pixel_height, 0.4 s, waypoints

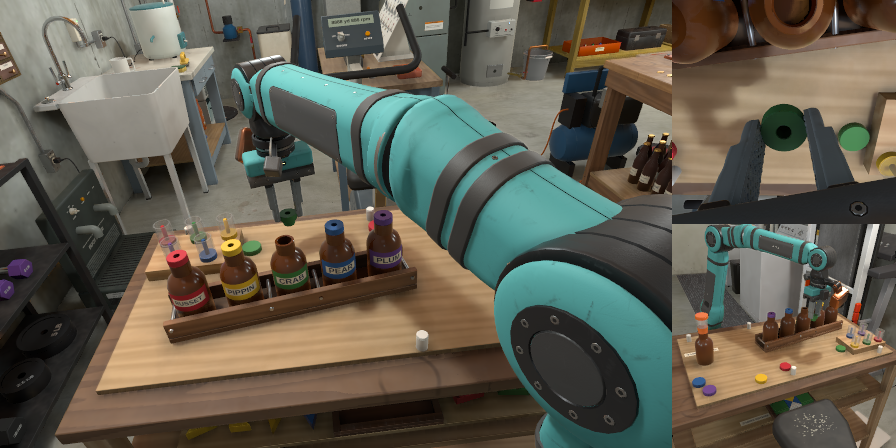R -123 399 641, 0 100 1, -95 0 -31, 30. Camera 553, -5 56 83, 100 8 0

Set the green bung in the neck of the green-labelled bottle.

R277201215499476500490
